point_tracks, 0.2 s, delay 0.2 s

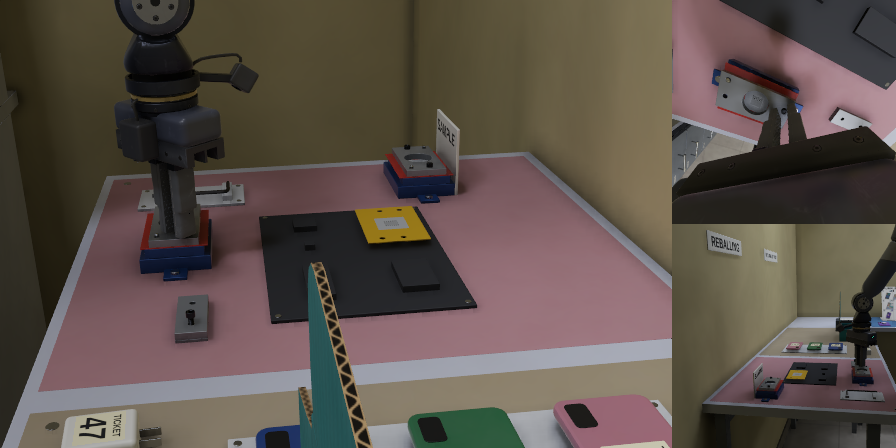R -161 -2 865, 3 93 37, 74 23 -63, 13. Camera 368, -2 -93 -37
0: (164.5, 105.3, 0.820)
1: (166.4, 217.2, 0.876)
2: (186.8, 224.7, 0.855)

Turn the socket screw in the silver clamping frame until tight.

0: (164.9, 105.9, 0.820)
1: (159.8, 223.1, 0.862)
2: (192.7, 219.6, 0.869)
